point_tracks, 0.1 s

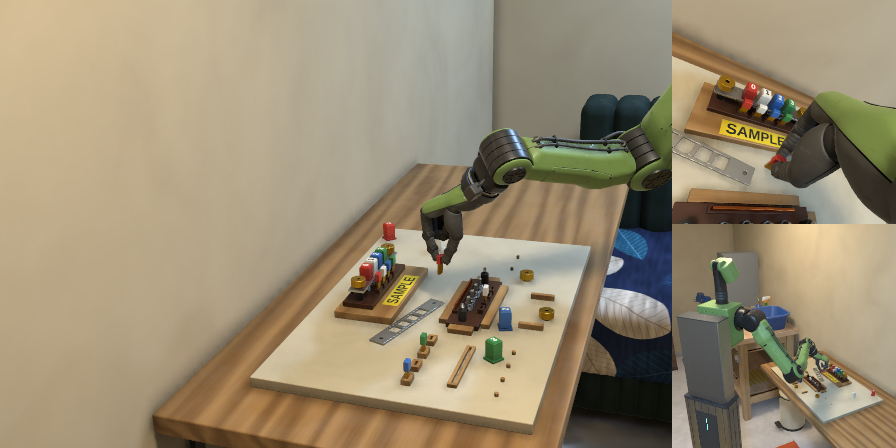R 179 53 1480, 1 92 39, -73 -26 64, 0, tips 15 37 124, 16 56 126, 7 43 69, -10 40 61. Base. Camera 1491, -5 -94 -34
0: (442.6, 188.0, 1.433)
1: (445.1, 255.7, 1.474)
2: (435.6, 252.4, 1.486)
3: (0.015, 0.037, 0.124)
4: (0.016, 0.056, 0.126)
5: (0.007, 0.043, 0.069)
6: (-0.010, 0.040, 0.061)
base: (0.000, 0.000, 0.000)

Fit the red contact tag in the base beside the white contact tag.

0: (446.5, 189.0, 1.428)
1: (448.8, 256.8, 1.468)
2: (439.1, 253.7, 1.481)
3: (0.016, 0.042, 0.122)
4: (0.017, 0.051, 0.124)
